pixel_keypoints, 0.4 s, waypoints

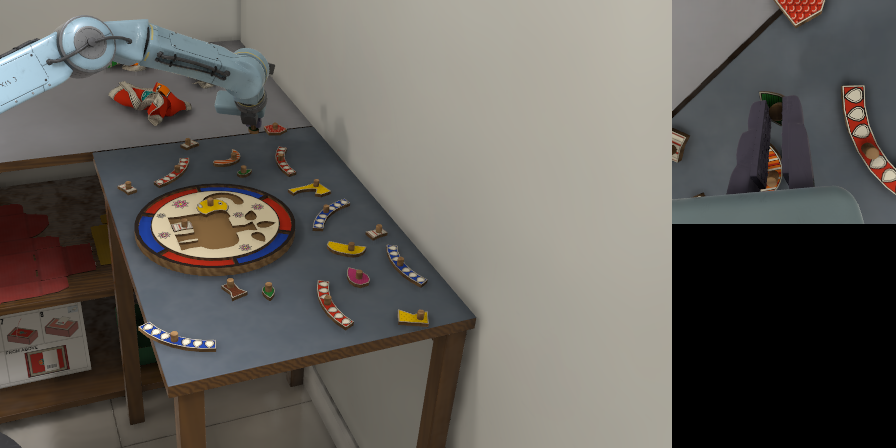R -179 -227 1788, 2 39 92, 99 12 -7, 10. Base. Camera 831, 6 -85 -53

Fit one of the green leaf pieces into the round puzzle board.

R403340427413385431422389429
